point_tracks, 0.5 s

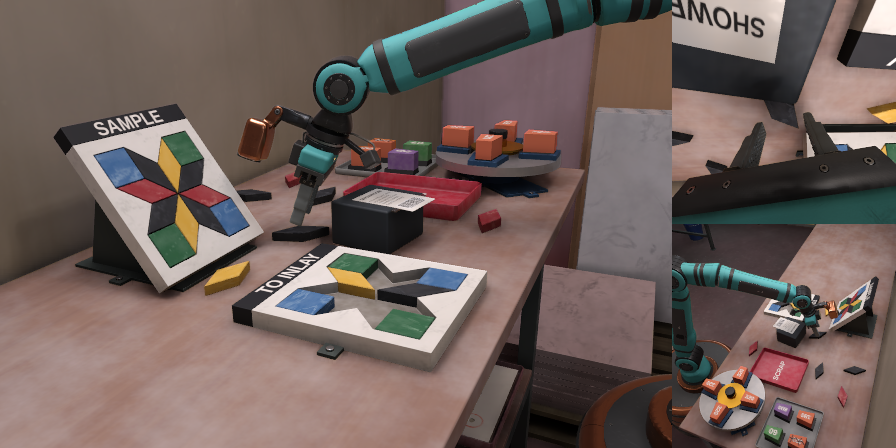R -58 -22 1013, -31 87 38, -18 33 -93, 53. Camera 367, -3 -94 -34
0: (322.0, 145.3, 0.968)
1: (305.8, 203.8, 1.047)
2: (295.8, 217.4, 0.979)

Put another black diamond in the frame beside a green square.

0: (319.5, 155.1, 0.974)
1: (303.2, 213.1, 1.050)
2: (293.9, 226.0, 0.988)
